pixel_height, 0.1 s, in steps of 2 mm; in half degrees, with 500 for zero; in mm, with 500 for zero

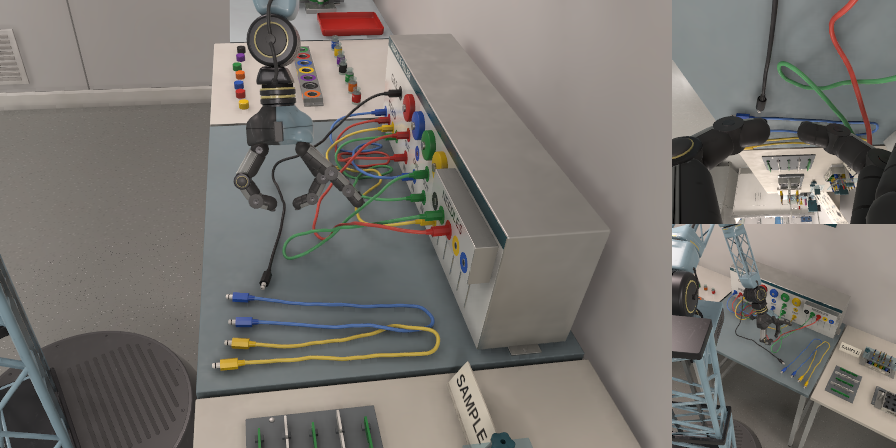R -71 610 820, 7 90 -42, 100 -5 6, 26, tips 0 -26 158, 30 125 157, 0 23 160, -30 124 157. Camera 1566, 2 62 79, 100 -3 0

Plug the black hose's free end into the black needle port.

R281222465500500500500t500500500i500500500m500500500r500500500
